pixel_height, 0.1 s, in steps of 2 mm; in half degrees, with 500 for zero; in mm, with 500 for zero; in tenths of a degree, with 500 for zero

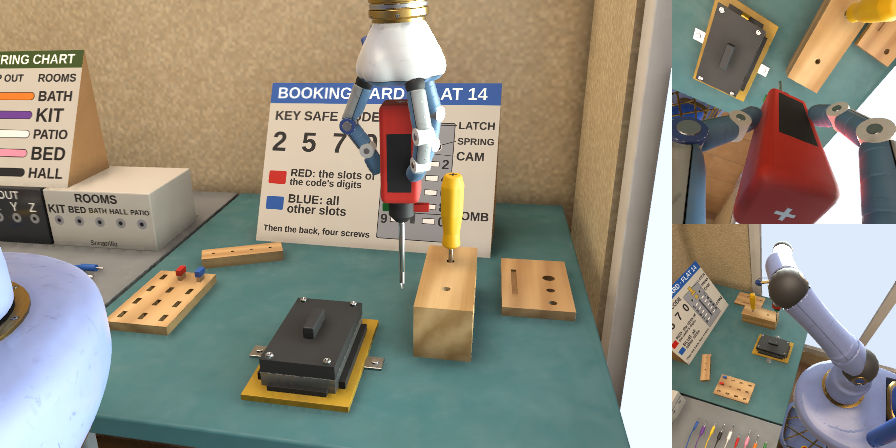R 66 186 659, 3 100 2, 97 -3 -25, 42, tips 0 -29 145, 27 16 146, -23 15 145. Base. Camera 1197, -1 36 93, 100 4 0

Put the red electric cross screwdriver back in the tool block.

R433152507501505499485t500528487i461478474m534481477
